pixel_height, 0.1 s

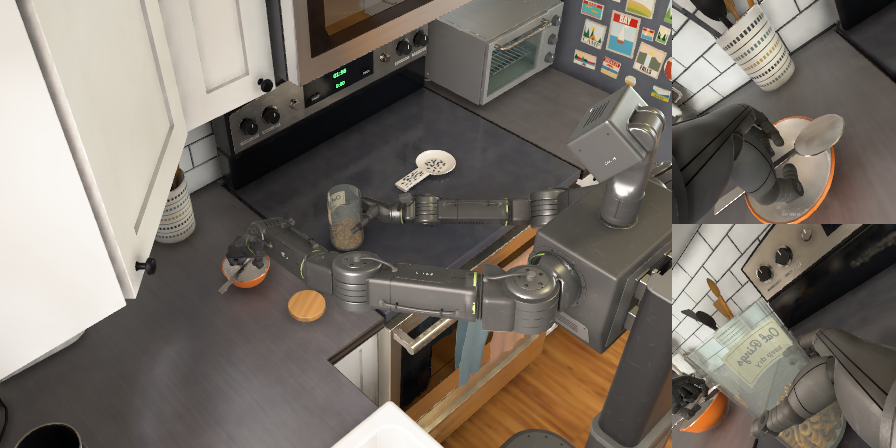R -29 1222 1332, -87 18 -47, -47 0 88, 76, tips 13 -6 104, 18 84 105, 4 82 107, -10 82 103, -23 89 85. L -264 1240 1209, 1 99 11, 85 5 -53, 13, tips 14 -21 90, 14 -58 92, 5 -36 62, -8 -34 55, -18 -33 49. Camera 1293, -3 68 73, 100 4 0

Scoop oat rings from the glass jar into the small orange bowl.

R345218071500500500485t500545498i499479502m500471496r501496500l500500500 L245258072500500500503t500503500i500498500m500500500r500500501l500500500
